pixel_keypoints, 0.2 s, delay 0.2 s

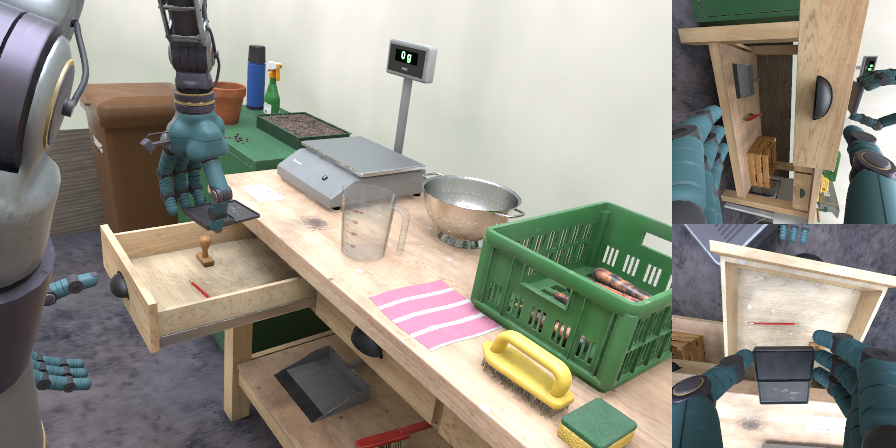R -311 -33 1266, -6 89 44, -68 -37 64, 105, tips 0 -67 232, 37 60 234, 0 66 235, -37 65 235. L -559 231 1209, 80 0 60, 23 -93 -30, 202, tips 0 120 232, 37 -117 235, 0 -117 235, -37 -117 235. Camera 724, 9 -91 -40

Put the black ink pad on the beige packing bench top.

R402388536414473535392450531t500511499i500500500m500492500r500491499 L183665500251588501241720500t500499500i500500500m500500500r500500500
